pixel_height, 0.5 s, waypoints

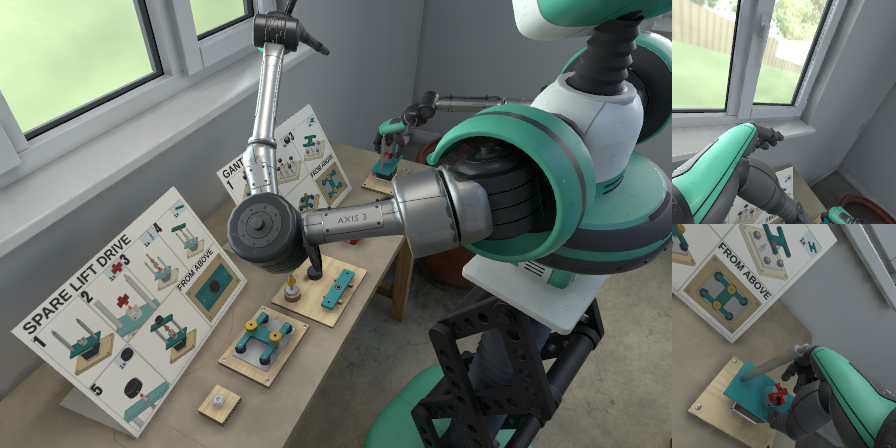R 165 736 1211, 3 99 14, -90 -3 44, 27, tips 15 17 124, 15 76 125, 6 43 73, -10 40 65, -22 39 58. L -69 295 925, 49 54 69, 74 15 -65, 96, tips 15 12 123, 21 -106 124, 4 -106 125, -13 -107 122, -28 -104 102. Base. Camera 844, 0 65 76, 100 0 0

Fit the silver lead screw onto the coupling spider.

R388146130503500496501t500499500i500501500m500500502r500500501l500500501 L302039549 B500500500
